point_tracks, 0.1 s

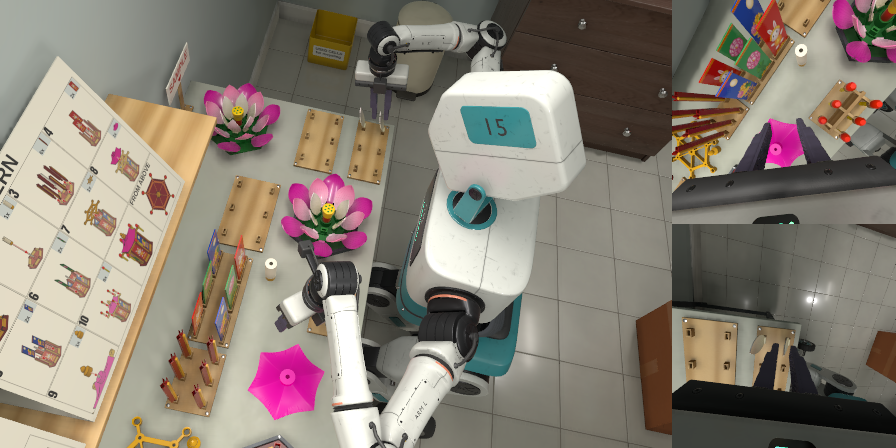R 121 -299 1540, 4 51 86, 98 13 -12, 20. L -90 194 1166, -35 39 85, 78 -37 50, 46. Base. Camera 1265, 12 -48 -87
0: (380.7, 80.6, 1.437)
1: (372.1, 111.9, 1.543)
2: (386.9, 113.4, 1.538)
10: (309.7, 301.7, 1.064)
11: (304.4, 310.6, 1.183)
12: (277.8, 325.3, 1.150)
base: (0.000, 0.000, 0.000)

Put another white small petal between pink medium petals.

0: (380.8, 80.6, 1.437)
1: (375.8, 112.2, 1.542)
2: (383.2, 113.0, 1.539)
